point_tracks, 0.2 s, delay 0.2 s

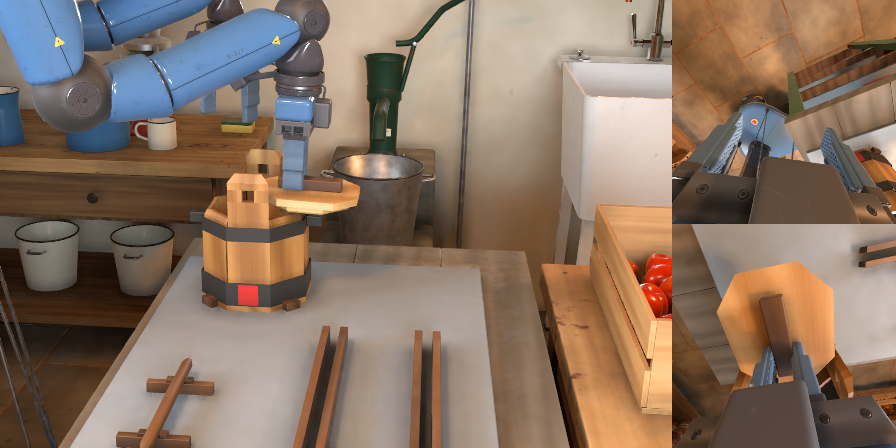R -58 -65 1420, -6 94 34, -10 34 -94, 21. L -185 -197 1742, -1 94 33, 75 23 -62, 94. Base. Camera 603, 1 -94 -34
0: (297.5, 93.0, 1.379)
1: (295.5, 172.4, 1.439)
2: (291.6, 181.0, 1.400)
10: (226.2, 39.1, 1.702)
11: (250.9, 114.2, 1.707)
12: (205.5, 103.6, 1.777)
base: (0.000, 0.000, 0.000)

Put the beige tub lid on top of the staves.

0: (270.3, 93.1, 1.382)
1: (272.7, 174.9, 1.431)
2: (270.5, 179.0, 1.413)
10: (225.9, 39.0, 1.702)
11: (250.6, 114.0, 1.707)
12: (205.2, 103.5, 1.777)
